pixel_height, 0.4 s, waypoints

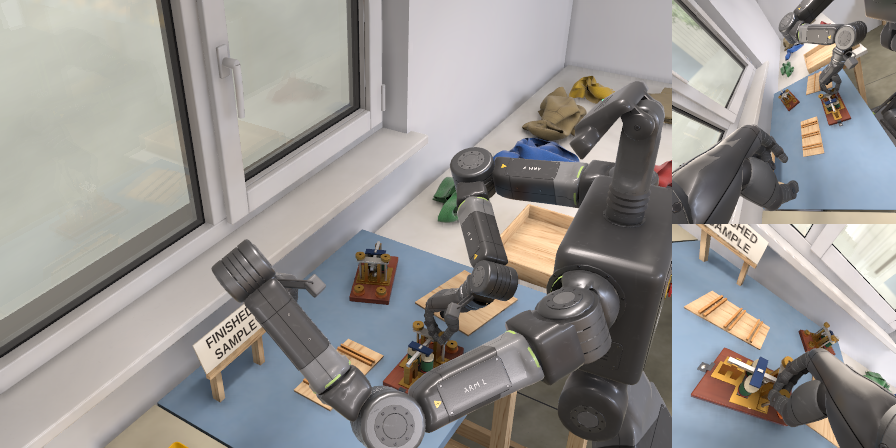R 189 1069 1197, -1 100 0, -70 0 71, 2, tips 27 40 121, 24 54 124, 7 61 124, -10 43 56, -22 42 51. L -115 823 954, 0 100 1, -25 1 -97, 17, tips 15 -24 124, 15 -69 126, 7 -43 74, -10 -40 66, -21 -40 59. Base. Camera 1167, -2 54 84, 100 4 0

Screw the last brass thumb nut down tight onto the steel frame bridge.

R443334095501500498515t485488502i501504501m500502500r500500500l501499501 L285326344500500500501t500500500i500500500m500500499r500500500l500500500 B500500500
